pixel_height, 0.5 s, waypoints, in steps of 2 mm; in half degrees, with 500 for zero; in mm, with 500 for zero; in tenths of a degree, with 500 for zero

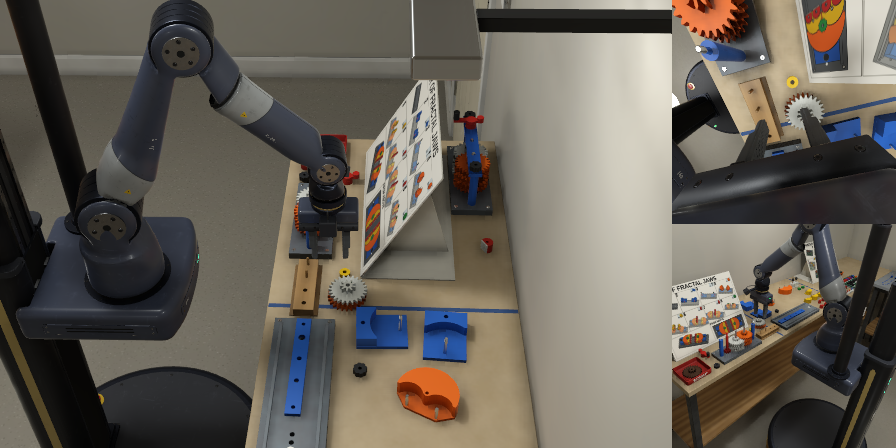R -37 1122 1180, 0 100 1, 100 0 -2, 48. Base. Camera 2022, -2 67 75, 100 2 0

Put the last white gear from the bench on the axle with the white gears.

R346271435500496500500 B500500500
